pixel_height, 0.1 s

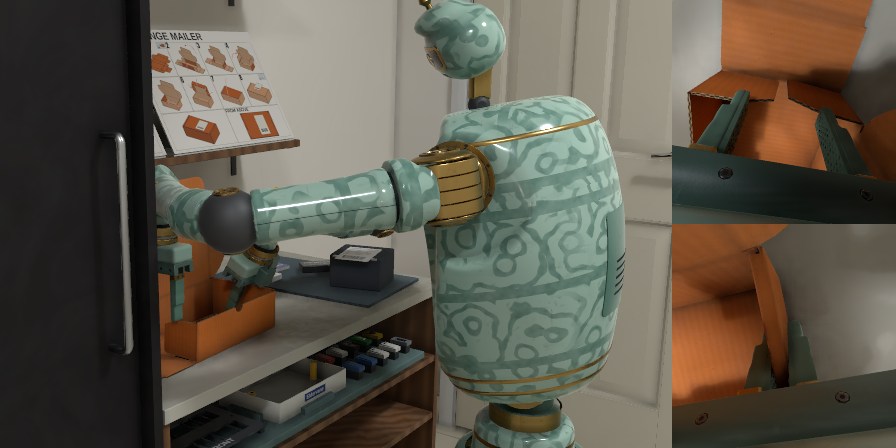R -195 512 1644, -39 89 24, 52 0 86, 9. L -299 461 1438, 0 100 -3, -84 2 54, 61. Base. Camera 544, 0 21 98, 100 -1 0

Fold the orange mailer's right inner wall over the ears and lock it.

R233307023500501500499 L161314074500500499501 B500500500
